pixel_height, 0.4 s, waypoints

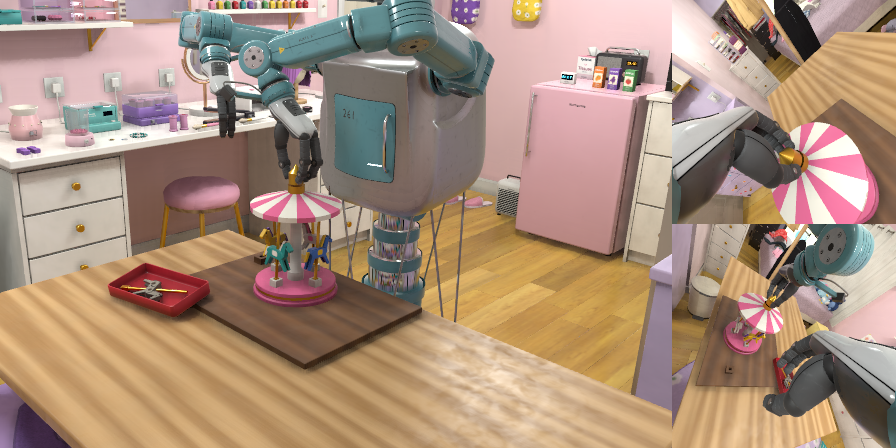R -224 300 1468, 0 100 0, 20 0 -98, 45, tips 15 17 124, 23 77 126, 7 77 125. L -65 340 1260, 0 100 0, -76 0 64, 20, tips 15 -26 124, 24 -62 125, 6 -62 125. Base. Camera 587, 1 33 95, 100 -2 0

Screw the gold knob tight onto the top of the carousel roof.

R225127287500500500501t499499500i500501499m500500500 L295174245500590500485t501485496i498509497m499509497 B499500500
